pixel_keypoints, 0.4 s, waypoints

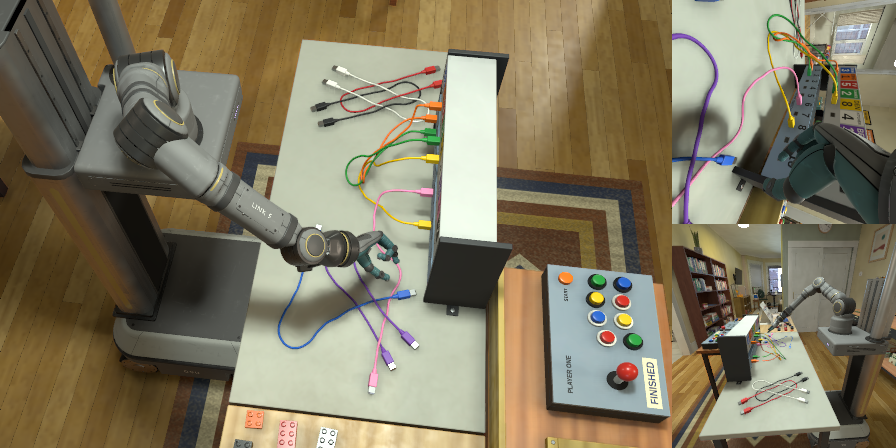R 103 83 1297, 62 66 44, 48 -75 45, 17, tips 13 19 104, 13 60 105, 6 36 62. Base. Camera 1262, 0 -52 -86

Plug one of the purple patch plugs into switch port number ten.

R545576499563659495579638495t500500500i499500500m500500499 B500500500
